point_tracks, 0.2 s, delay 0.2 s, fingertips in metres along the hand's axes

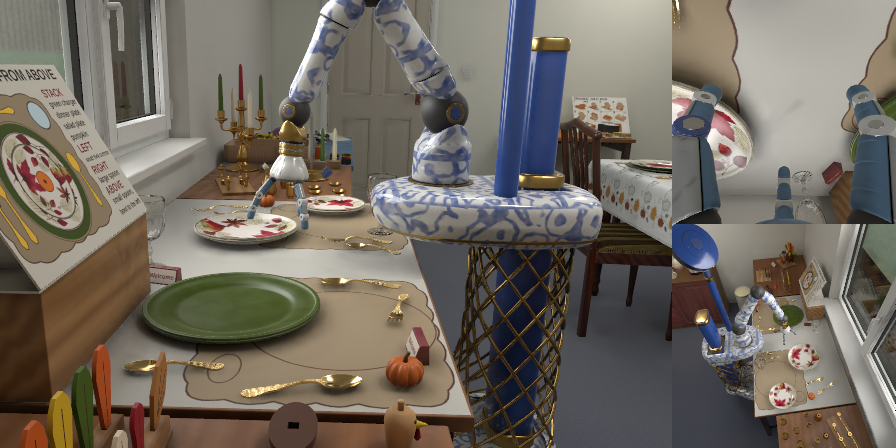R -122 -18 1454, -10 97 20, -39 14 -91, 142, tips 0 -82 147, 71 41 146, -71 41 147. Base. Camera 457, 2 -97 -25
0: (289.0, 166.2, 1.430)
1: (299.6, 211.4, 1.528)
2: (268.0, 220.3, 1.381)
3 thumb: (0.000, -0.082, 0.147)
4 index: (0.071, 0.041, 0.146)
5 middle: (-0.071, 0.041, 0.147)
base: (0.000, 0.000, 0.000)

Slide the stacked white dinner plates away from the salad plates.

0: (286.6, 162.9, 1.522)
1: (301.9, 205.6, 1.616)
2: (258.6, 212.0, 1.490)
5 middle: (-0.071, 0.041, 0.146)
